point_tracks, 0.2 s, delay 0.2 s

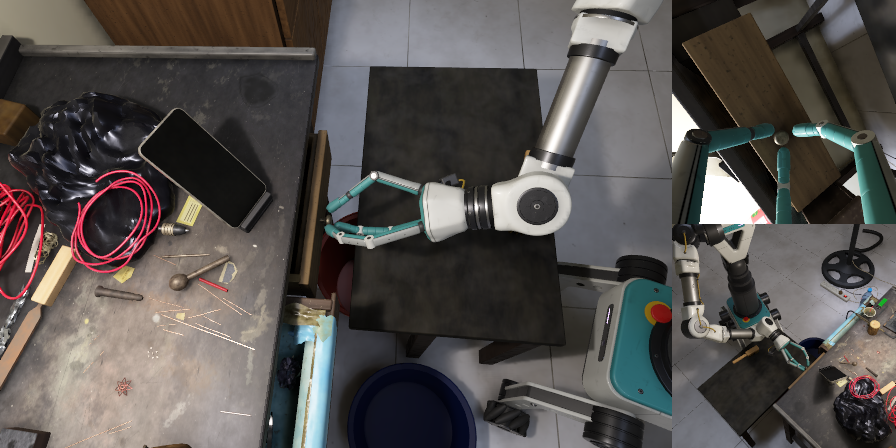R -1 -4 690, -91 8 42, 12 99 8, 25, tips 0 -20 199, 16 9 199, -16 9 199. Camera 771, -8 -39 -92
0: (408.7, 213.3, 0.641)
1: (332.8, 206.0, 0.689)
2: (336.4, 234.4, 0.692)
3: (0.000, -0.020, 0.199)
4: (0.016, 0.009, 0.199)
5: (-0.016, 0.009, 0.199)

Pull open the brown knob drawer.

0: (401.6, 213.4, 0.642)
1: (326.9, 210.7, 0.690)
2: (329.4, 230.1, 0.693)
3: (0.000, -0.013, 0.200)
4: (0.009, 0.005, 0.200)
5: (-0.009, 0.005, 0.200)
